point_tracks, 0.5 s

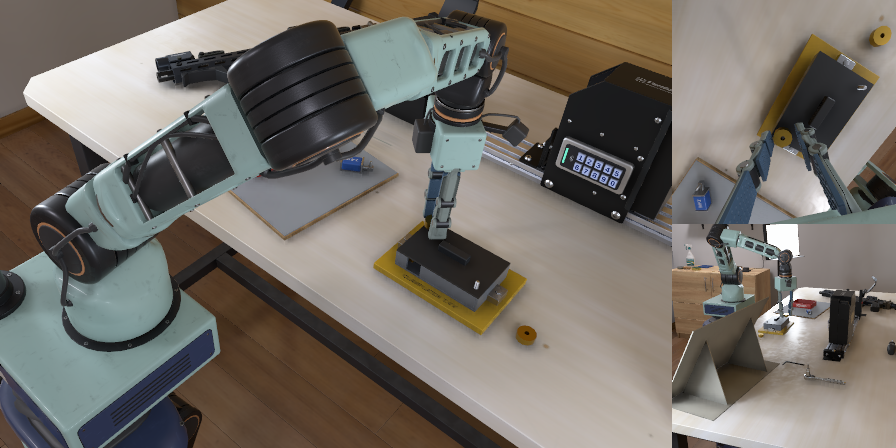R 150 -12 944, -4 73 68, 7 68 -73, 36. Base. Camera 697, 4 -73 -68
0: (448.1, 150.5, 0.862)
1: (431.4, 202.7, 0.964)
2: (438.3, 227.8, 0.924)
base: (0.000, 0.000, 0.000)

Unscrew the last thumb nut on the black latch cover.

0: (447.1, 150.5, 0.863)
1: (447.7, 208.2, 0.957)
2: (420.2, 221.9, 0.932)
